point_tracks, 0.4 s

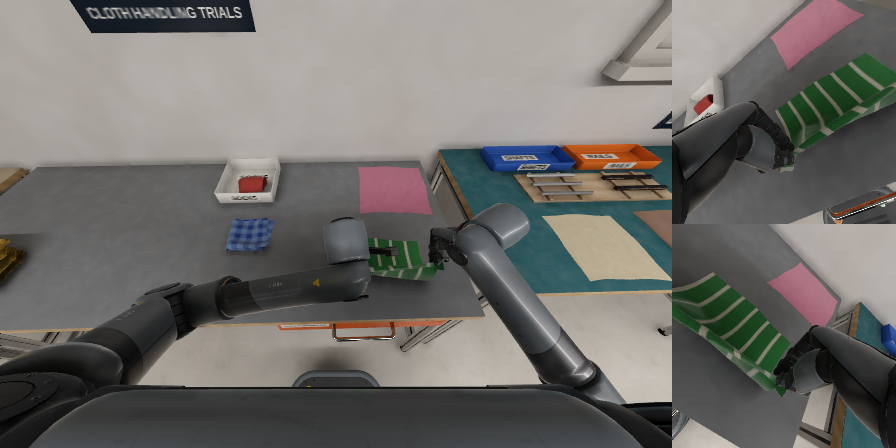R 270 95 604, 2 79 62, -7 -61 79, 0, tips 15 42 124, 24 51 125, 6 55 126, -13 47 121. L 27 113 588, 2 78 63, 10 62 -78, 0, tips 16 -38 124, 24 -52 125, 6 -52 125, -13 -48 121. Base. Head 0 52. Camera 1460, 0 -62 -79
0: (448.0, 223.3, 0.530)
1: (436.6, 261.1, 0.596)
2: (433.4, 255.6, 0.612)
3: (0.015, 0.042, 0.124)
4: (0.024, 0.051, 0.125)
5: (0.006, 0.055, 0.126)
6: (-0.013, 0.047, 0.121)
10: (345.6, 231.6, 0.513)
11: (345.7, 269.2, 0.580)
12: (344.6, 263.3, 0.596)
13: (0.016, -0.038, 0.124)
14: (0.024, -0.052, 0.125)
15: (0.006, -0.052, 0.125)
16: (-0.013, -0.048, 0.121)
base: (0.000, 0.000, 0.000)
head: (-0.002, 0.908)

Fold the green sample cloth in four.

0: (438.4, 202.0, 0.574)
1: (432.1, 243.0, 0.624)
2: (428.8, 239.0, 0.642)
3: (0.022, 0.079, 0.104)
4: (0.022, 0.028, 0.114)
5: (0.006, 0.041, 0.119)
6: (-0.012, 0.047, 0.121)
10: (343.7, 212.1, 0.550)
11: (344.7, 253.5, 0.601)
12: (343.8, 249.1, 0.618)
13: (0.020, -0.060, 0.116)
14: (0.023, -0.038, 0.120)
15: (0.006, -0.046, 0.122)
16: (-0.012, -0.048, 0.121)
head: (0.000, 0.908)
